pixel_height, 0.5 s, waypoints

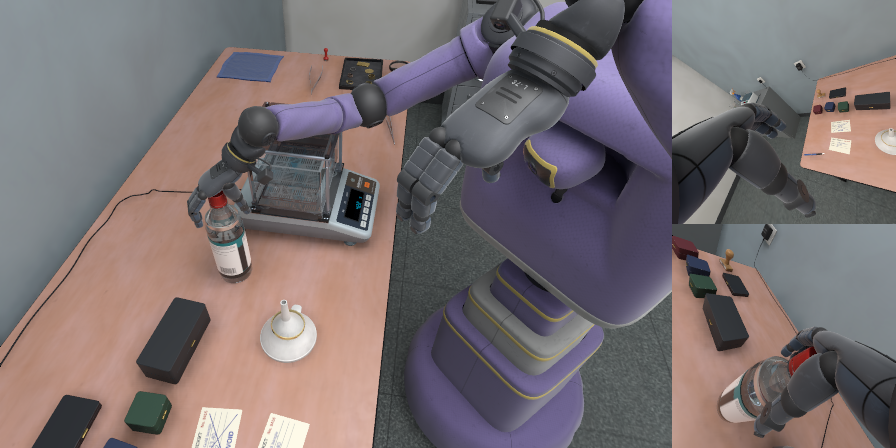R -225 631 631, 0 100 1, -96 1 -29, 80, tips 16 -8 105, 26 88 106, 7 88 106. L 113 281 312, 0 100 0, 82 0 57, 83, tips 17 11 104, 26 -92 107, 7 -92 107. Camera 820, 0 72 69, 100 0 0

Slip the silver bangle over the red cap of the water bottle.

R219190249500500500502t501497499i500504500m500504500 L454191538500500499500
